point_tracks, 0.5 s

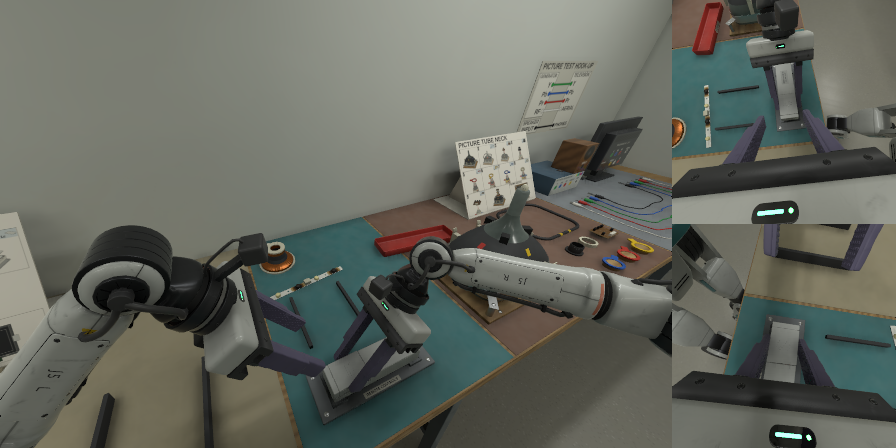R 24 267 476, -49 83 25, -43 -49 76, 51. L -49 183 394, 52 56 65, 44 48 -76, 70. Base. Camera 529, 0 -84 -54
0: (383.3, 319.7, 0.445)
1: (357.8, 386.1, 0.449)
2: (339.6, 350.9, 0.503)
10: (245.2, 317.8, 0.316)
11: (314.5, 369.4, 0.360)
12: (294.0, 320.2, 0.428)
base: (0.000, 0.000, 0.000)

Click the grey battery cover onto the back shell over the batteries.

0: (382.8, 326.7, 0.456)
1: (358.3, 389.9, 0.462)
2: (342.4, 359.3, 0.510)
10: (245.3, 317.5, 0.317)
11: (314.4, 369.3, 0.360)
12: (294.0, 320.1, 0.429)
